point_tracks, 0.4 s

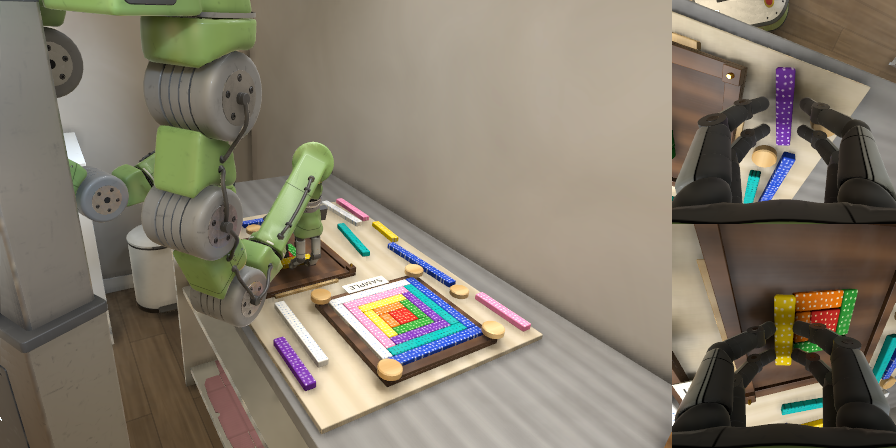R -89 77 1102, -17 78 60, -48 -60 64, 16, tips 18 -15 146, 18 17 146, -18 15 146, -18 -17 146. L -300 9 1253, -5 91 42, -74 -32 60, 33, tips 18 25 146, 18 -24 146, -18 -25 147, -18 25 146. Base. Camera 594, 5 -91 -42
0: (302.9, 214.9, 1.030)
1: (299.4, 261.9, 1.091)
2: (292.6, 251.7, 1.114)
3: (0.018, -0.015, 0.146)
4: (0.018, 0.017, 0.146)
5: (-0.018, 0.015, 0.146)
6: (-0.018, -0.017, 0.146)
10: (216.3, 182.6, 1.203)
11: (212.7, 223.2, 1.269)
12: (224.9, 229.7, 1.237)
13: (0.018, 0.025, 0.146)
14: (0.018, -0.024, 0.146)
15: (-0.018, -0.025, 0.147)
16: (-0.018, 0.025, 0.146)
base: (0.000, 0.000, 0.000)

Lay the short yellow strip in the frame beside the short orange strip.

0: (303.0, 218.1, 1.035)
1: (298.3, 263.0, 1.099)
2: (294.1, 257.0, 1.113)
3: (0.018, -0.005, 0.141)
4: (0.018, 0.002, 0.140)
5: (-0.018, 0.000, 0.140)
6: (-0.018, -0.003, 0.141)
10: (216.2, 182.5, 1.203)
11: (212.7, 223.1, 1.269)
12: (224.9, 229.7, 1.238)
13: (0.018, 0.024, 0.146)
15: (-0.018, -0.024, 0.147)
